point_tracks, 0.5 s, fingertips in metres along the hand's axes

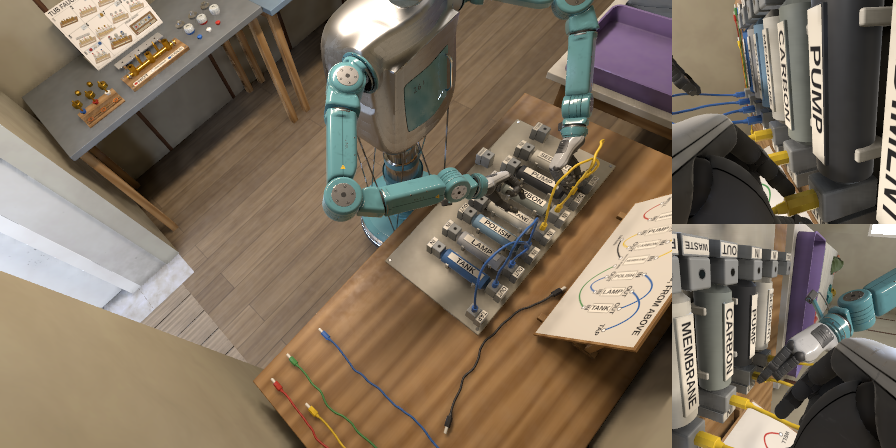R 491 -59 1050, 76 61 21, 56 -79 27, 18, tips 15 24 124, 15 70 125, 7 44 74. L 688 -111 1123, 53 83 18, 83 -55 12, 10, tips 15 -30 125, 15 -67 126, 6 -44 71. Base. Camera 1147, -20 -46 -87
0: (486.4, 172.9, 1.024)
1: (513.5, 206.7, 1.045)
2: (519.5, 196.0, 1.055)
3 thumb: (0.015, 0.024, 0.124)
4 index: (0.015, 0.070, 0.125)
5 middle: (0.007, 0.044, 0.074)
10: (555.3, 148.7, 1.101)
11: (576.8, 181.8, 1.125)
12: (568.9, 187.4, 1.121)
13 thumb: (0.015, -0.030, 0.125)
14 index: (0.015, -0.067, 0.126)
15 middle: (0.006, -0.044, 0.071)
base: (0.000, 0.000, 0.000)

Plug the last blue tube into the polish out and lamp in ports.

0: (486.6, 173.0, 1.024)
1: (513.7, 206.9, 1.044)
2: (519.7, 196.1, 1.055)
10: (549.5, 138.5, 1.094)
11: (572.6, 171.4, 1.116)
12: (562.6, 178.5, 1.112)
13 thumb: (0.015, -0.024, 0.125)
14 index: (0.015, -0.070, 0.125)
15 middle: (0.006, -0.043, 0.074)
